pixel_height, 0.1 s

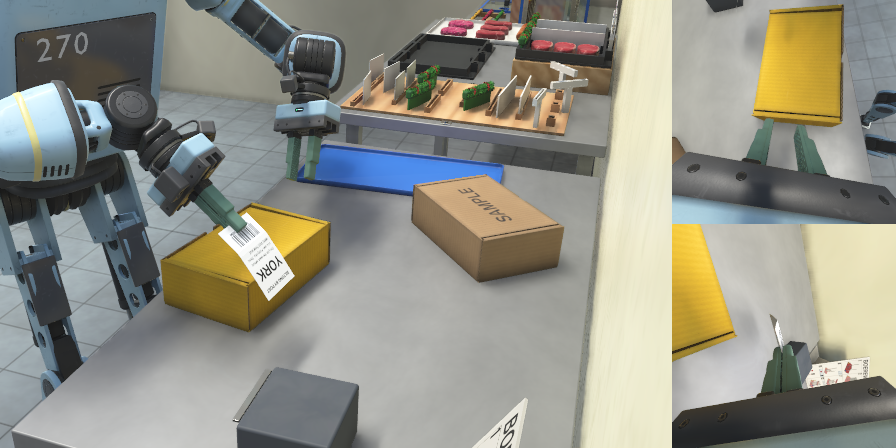R -130 473 961, 72 61 -33, 56 -79 -25, 0. L -51 514 1255, -9 82 -56, -80 27 53, 29. Base. Camera 659, 1 44 90, 100 -2 0

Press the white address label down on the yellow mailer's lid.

R234217186499501499501 L302172147507497505500 B500500500
